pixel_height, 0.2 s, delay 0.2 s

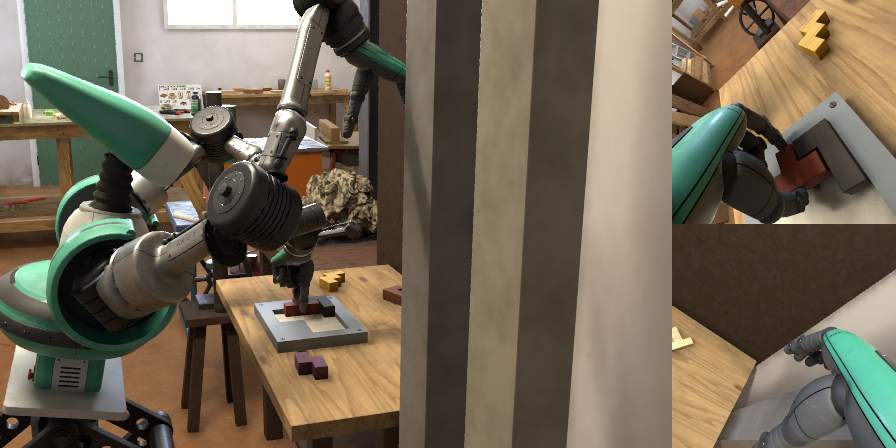R 73 149 1224, 0 100 0, 96 0 29, 96, tips 15 -12 123, 21 106 124, 4 106 125, -13 107 122, -28 104 102. L -77 546 1573, -2 100 -1, 26 0 -97, 30, tips 17 -16 125, 16 -77 125, 7 -45 63, -10 -43 56, -22 -42 51. Base. Camera 584, 0 24 97, 100 0 0

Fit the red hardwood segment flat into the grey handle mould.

R383128434 L298300037500500500512t498506500i499488500m500502509r500501504l500501503 B500500500
